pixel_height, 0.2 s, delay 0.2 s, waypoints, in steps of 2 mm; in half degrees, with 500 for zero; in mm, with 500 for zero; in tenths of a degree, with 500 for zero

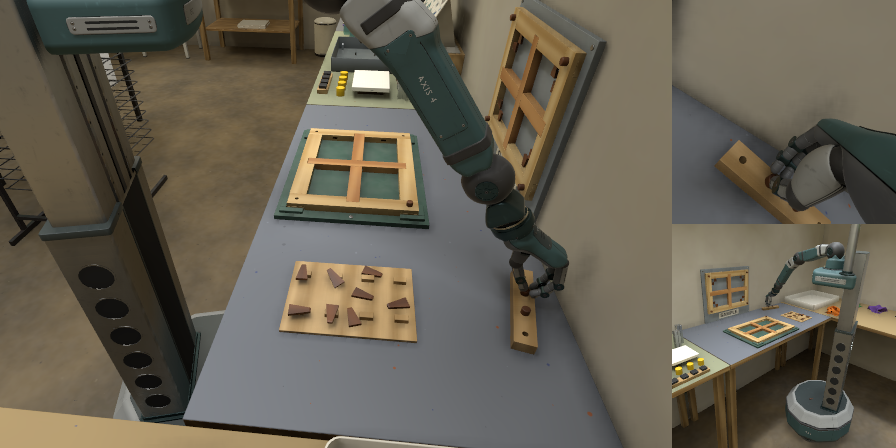R 343 525 498, 0 100 0, 94 0 -33, 2, tips 15 42 122, 24 59 125, 6 59 125. Base. Camera 1366, 1 62 79, 100 -1 0

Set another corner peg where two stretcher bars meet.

R525285420499500500509t500491503i501500500m500500500 B500500500
